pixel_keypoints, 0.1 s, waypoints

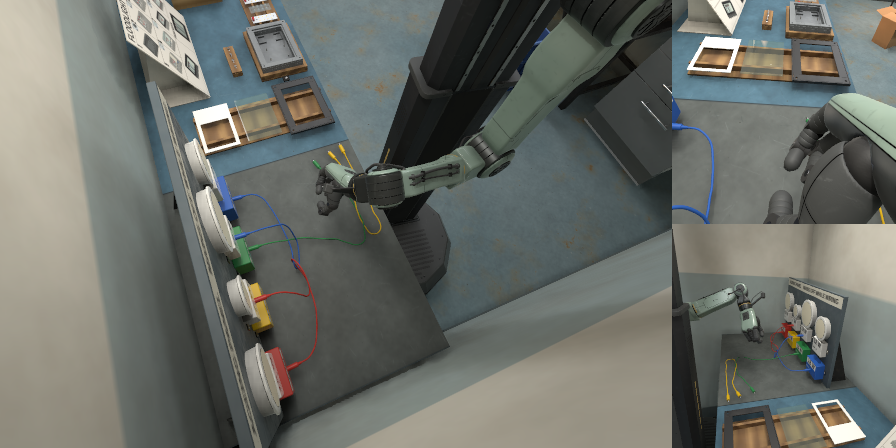R -45 -62 878, -49 51 71, -10 -84 53, 12, tips 22 34 128, 23 79 130, 8 52 89, -13 48 80. Base. Camera 946, 7 -37 -92

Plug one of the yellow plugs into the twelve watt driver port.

R513401542489448542490430544t500499500i501500501m500500499r500500500 B500500500
